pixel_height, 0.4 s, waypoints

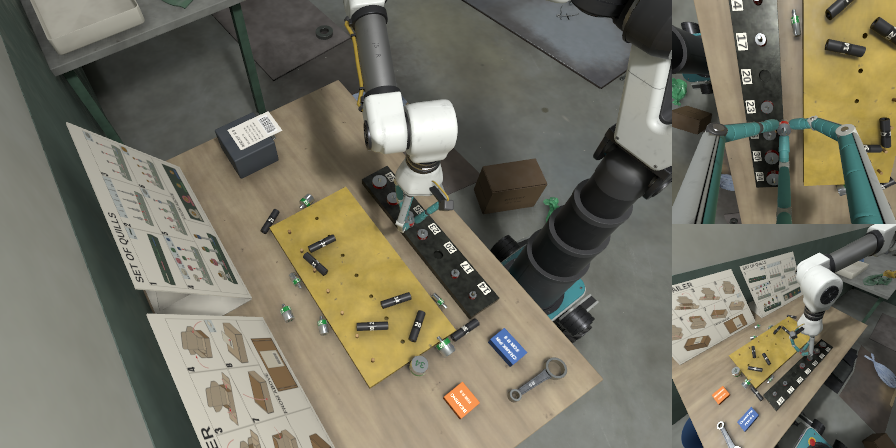R 123 850 493, -1 100 1, -100 -1 2, 15, tips 0 -14 198, 13 7 199, -11 7 199. Base. Camera 946, -3 87 50, 100 4 0

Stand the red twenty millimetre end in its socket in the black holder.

R439246057500517499486t500511497i484492494m516491494 B500500500
